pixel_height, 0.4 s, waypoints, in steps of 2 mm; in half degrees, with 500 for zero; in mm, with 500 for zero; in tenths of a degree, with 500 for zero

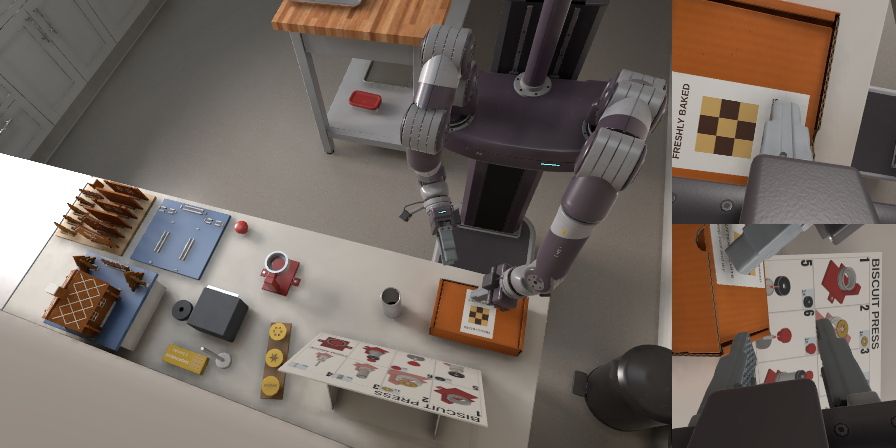R 119 1055 457, 11 25 -96, 3 -97 -25, 50. L 183 1111 376, -48 87 12, 28 3 96, 0. Base. Camera 2050, -14 87 48, 99 16 0

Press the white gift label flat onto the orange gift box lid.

R448258497 L476295465500500500500 B500500500
